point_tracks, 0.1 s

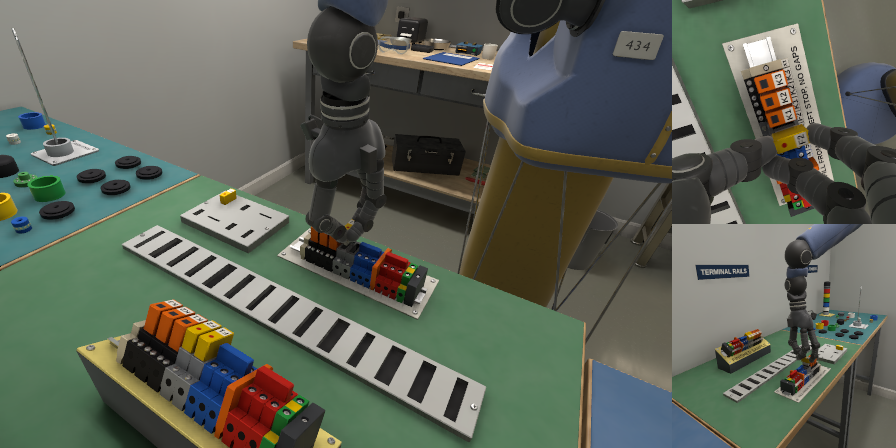R 22 6 577, 6 77 64, 77 -44 46, 5, tips 0 -17 173, 15 30 179, -15 -9 169. Camera 418, 5 -83 -56
0: (346.3, 158.6, 0.500)
1: (343.1, 230.4, 0.571)
2: (355.2, 223.1, 0.583)
3: (0.000, -0.017, 0.173)
4: (0.015, 0.030, 0.179)
5: (-0.015, -0.009, 0.169)

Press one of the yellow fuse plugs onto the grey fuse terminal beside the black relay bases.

0: (345.7, 159.7, 0.501)
1: (343.8, 230.4, 0.573)
2: (353.5, 224.6, 0.582)
3: (0.000, 0.015, 0.156)
4: (0.015, -0.016, 0.157)
5: (-0.015, -0.020, 0.161)
